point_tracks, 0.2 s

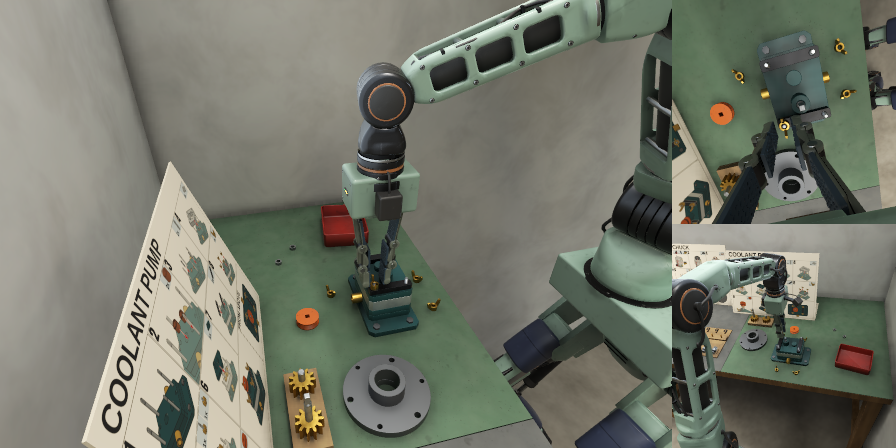R 63 76 639, 1 84 54, 97 -13 18, 21. Base. Camera 522, -2 -84 -54
0: (377.2, 206.2, 0.574)
1: (361.7, 272.2, 0.636)
2: (386.0, 268.3, 0.643)
base: (0.000, 0.000, 0.000)

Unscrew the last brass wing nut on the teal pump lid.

0: (377.3, 208.6, 0.576)
1: (361.7, 274.3, 0.637)
2: (386.0, 270.4, 0.644)
